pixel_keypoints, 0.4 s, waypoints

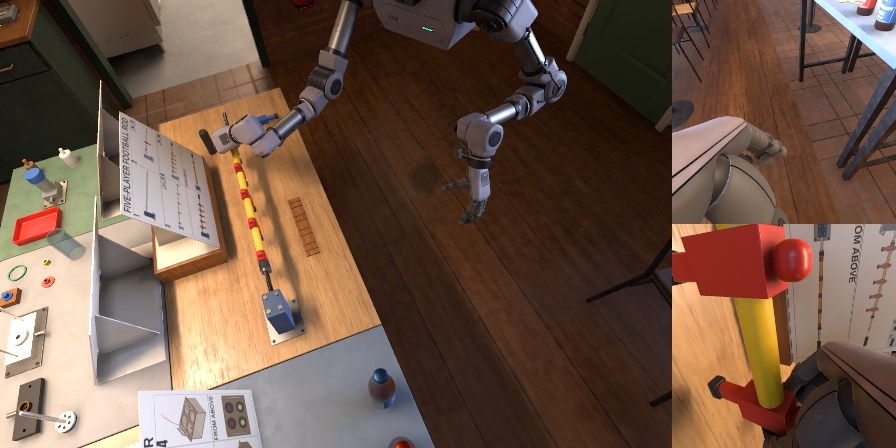R -370 -285 1352, -8 -27 96, -91 41 3, 24, tips 15 26 124, 22 66 126, 5 65 125, -12 43 56, -28 40 51. L 361 -60 1159, -41 45 79, -44 -86 26, 96, tips 15 12 123, 26 -105 124, 5 -106 125, -16 -106 122, -40 -102 103. Base. Camera 1873, -11 -56 -82

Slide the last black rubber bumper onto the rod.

R389383498403375499389384499t500498500i500501500m500501500r500499500l500500500 L645438499607445499627494499t500500500i500500500m500500500 B500500500
